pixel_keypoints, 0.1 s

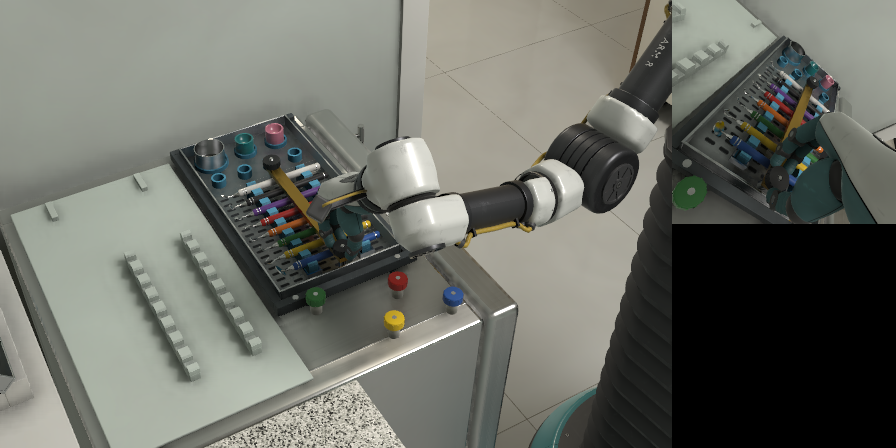R 7 26 1244, -1 73 68, -52 -59 62, 20, tips 13 26 124, 24 61 125, 6 62 125, -10 42 56, -22 42 51. Base. Camera 901, -1 -75 -67

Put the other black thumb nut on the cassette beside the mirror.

R506428500518537502492518497t500498500i500503500m500502500r500500500l500500500 B500500500
